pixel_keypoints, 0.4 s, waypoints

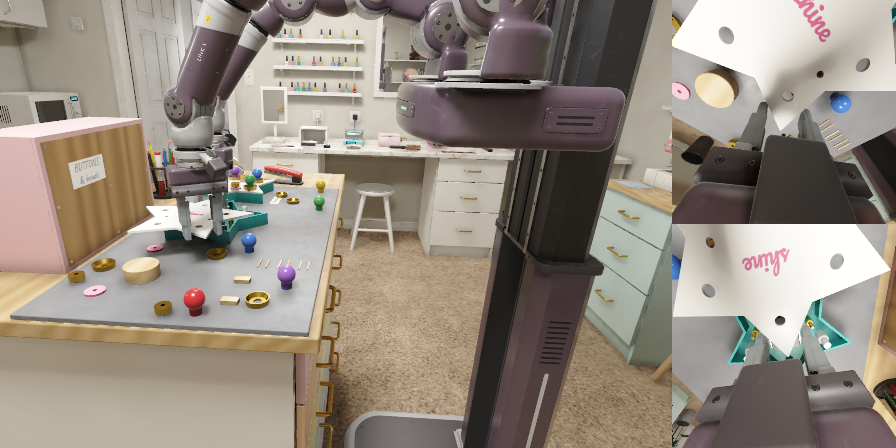R -293 -56 905, -7 95 29, -99 -10 8, 47. L -252 11 731, -2 94 33, 86 -16 49, 45. Base. Camera 348, 2 -94 -35

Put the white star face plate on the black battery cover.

R390377592402450587380447587 L383398620401479612373485621 B500500500
